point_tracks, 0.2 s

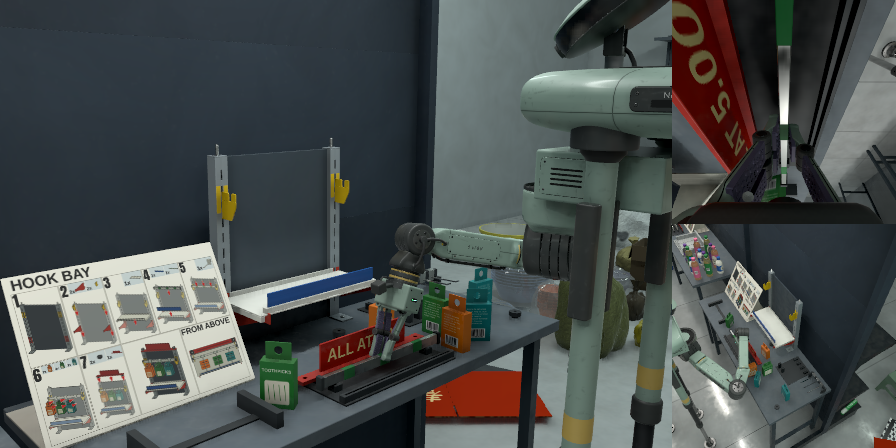R 99 267 1402, -28 96 -7, 69 15 -71, 10. Base. Camera 575, 0 -98 -19
0: (397.8, 294.9, 1.411)
1: (377.1, 348.1, 1.413)
2: (387.5, 352.1, 1.392)
base: (0.000, 0.000, 0.000)

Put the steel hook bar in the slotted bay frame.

0: (394.1, 274.2, 1.410)
1: (375.1, 328.0, 1.409)
2: (382.1, 330.5, 1.395)
